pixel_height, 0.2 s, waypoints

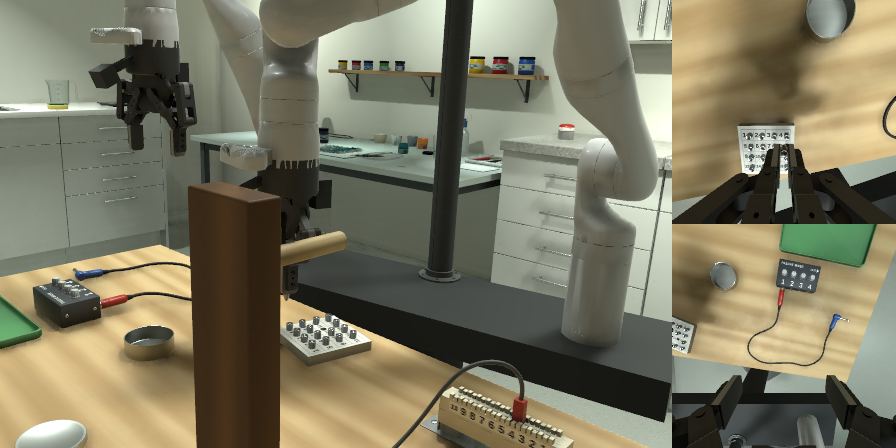R -262 117 893, 0 100 0, -83 0 56, 85. L -56 252 725, -1 100 -1, -52 0 85, 8. Camera 347, 1 25 97, 100 -3 0

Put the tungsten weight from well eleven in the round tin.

L246269100500499499492
